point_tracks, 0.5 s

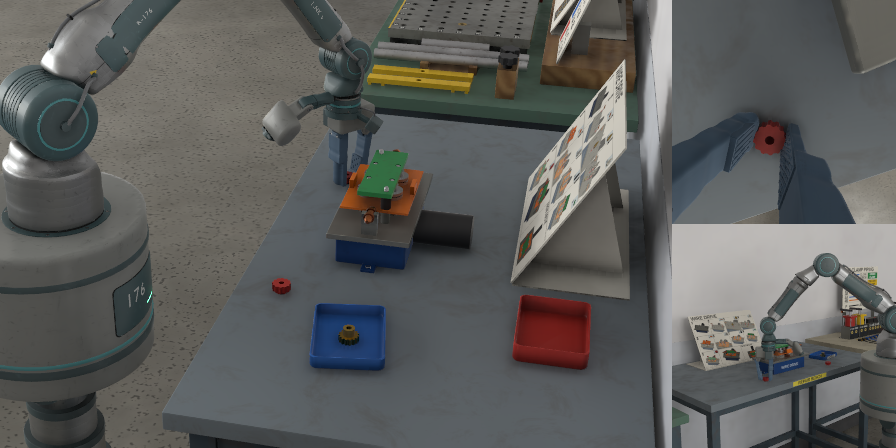R 12 -90 2178, -2 89 46, -79 27 -55, 26. Base. Camera 941, 2 -89 -46
0: (342.7, 119.3, 2.122)
1: (350.6, 173.7, 2.191)
2: (331.7, 179.6, 2.165)
base: (0.000, 0.000, 0.000)

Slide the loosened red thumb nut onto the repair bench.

0: (342.6, 120.4, 2.125)
1: (353.0, 174.2, 2.195)
2: (329.6, 181.5, 2.164)
